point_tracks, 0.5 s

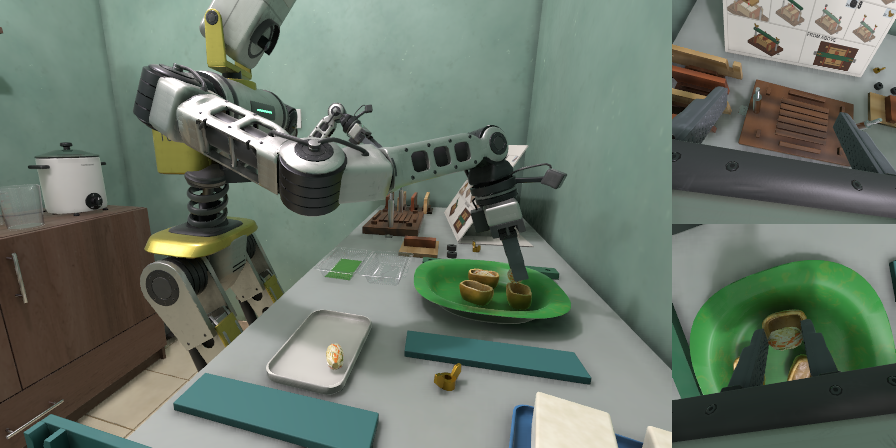R 304 73 565, 33 94 10, -34 22 -91, 35. L 158 -258 1197, 74 67 -7, -28 21 -94, 110. Base. Camera 275, -1 -97 -23
0: (496.3, 199.1, 0.552)
1: (514.2, 261.6, 0.590)
2: (519.0, 272.7, 0.540)
10: (354.5, 128.2, 1.205)
11: (376.5, 150.5, 1.137)
12: (382.2, 150.1, 1.258)
base: (0.000, 0.000, 0.000)

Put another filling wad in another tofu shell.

0: (501.0, 210.7, 0.555)
1: (518.3, 271.2, 0.596)
2: (524.4, 285.3, 0.538)
10: (354.5, 128.2, 1.205)
11: (376.5, 150.5, 1.137)
12: (382.3, 150.1, 1.258)
